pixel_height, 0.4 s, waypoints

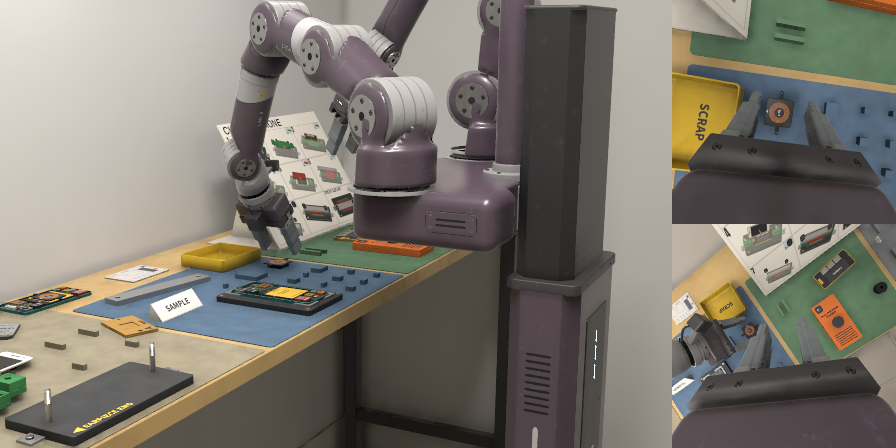R 12 220 1873, -32 85 42, 81 1 59, 39. L -111 409 1816, 28 83 48, 86 1 -51, 62. Base. Camera 455, 0 20 98, 100 0 0

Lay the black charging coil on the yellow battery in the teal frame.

R341145236 L277253026500498500492 B500500500
